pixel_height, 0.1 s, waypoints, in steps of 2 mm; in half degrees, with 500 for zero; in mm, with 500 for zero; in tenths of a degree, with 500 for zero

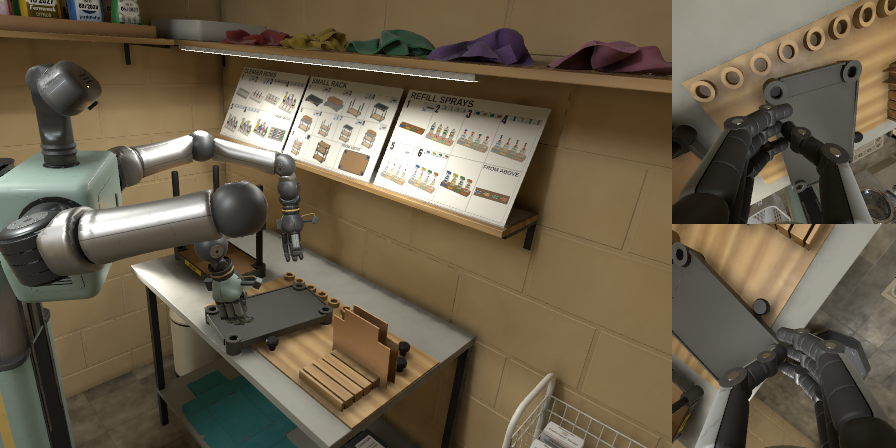R -207 678 1012, 26 95 19, -13 23 -97, 0, tips 0 -5 144, 23 1 146, 0 9 148, -23 1 146. L -101 677 1385, 12 97 -21, 28 -24 -93, 0, tips 0 5 144, 23 0 145, 0 -8 148, -23 0 145. Base. Camera 1619, 2 37 93, 100 -6 0

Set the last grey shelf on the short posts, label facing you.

R238319463500500499502t500494500i500508501m500502499r500508500 L296255476500501500500t500506501i500490502m500498499r500491501 B499500500
